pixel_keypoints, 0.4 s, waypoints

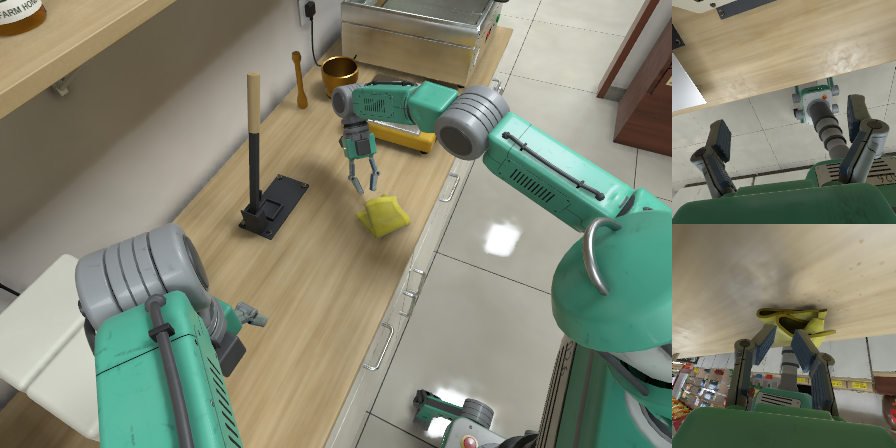R 77 -93 1021, 19 93 31, 96 -24 13, 21. L -132 173 477, 5 60 80, 48 -72 50, 116. Base. Camera 828, -4 -60 -80

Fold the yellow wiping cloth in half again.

R518391529518461518534457517 L356658500 B500500500
